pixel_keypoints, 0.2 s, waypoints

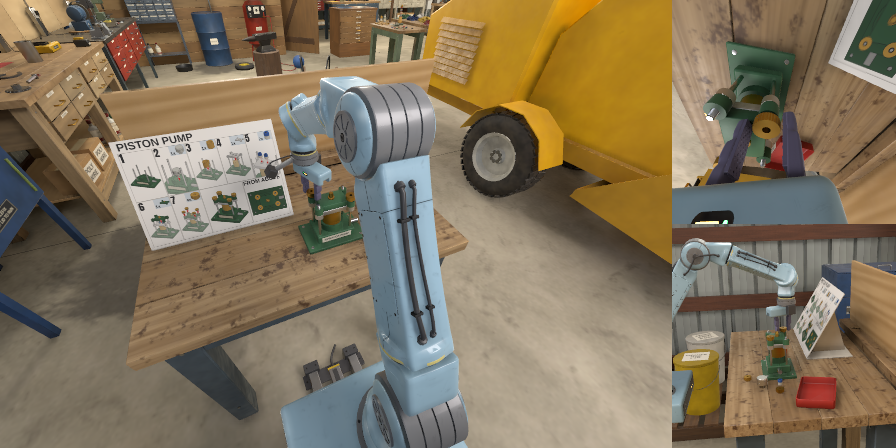R -79 -97 713, 0 72 69, -71 -49 51, 37. Base. Camera 572, 0 -73 -69

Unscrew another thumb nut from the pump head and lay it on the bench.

R470385505475454497471437511 B500500500
